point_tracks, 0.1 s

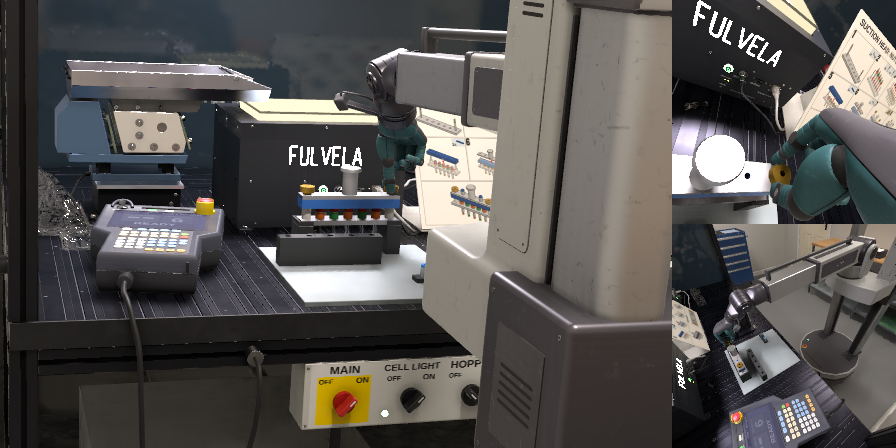R 93 -68 1931, -5 97 23, 24 -21 95, 0, tips 10 34 122, 24 62 123, 7 35 80, -8 31 74, -18 32 64. Base. Camera 509, 6 -97 -23
0: (393.4, 114.4, 1.904)
1: (387.8, 184.6, 1.922)
2: (390.0, 182.5, 1.941)
3: (0.010, 0.034, 0.122)
4: (0.024, 0.062, 0.123)
5: (0.007, 0.035, 0.080)
6: (-0.008, 0.031, 0.074)
7: (-0.018, 0.032, 0.064)
base: (0.000, 0.000, 0.000)

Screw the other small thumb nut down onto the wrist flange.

0: (394.0, 114.5, 1.904)
1: (388.4, 184.7, 1.922)
2: (390.7, 182.6, 1.941)
3: (0.019, 0.047, 0.116)
4: (0.019, 0.049, 0.119)
7: (-0.017, 0.032, 0.064)
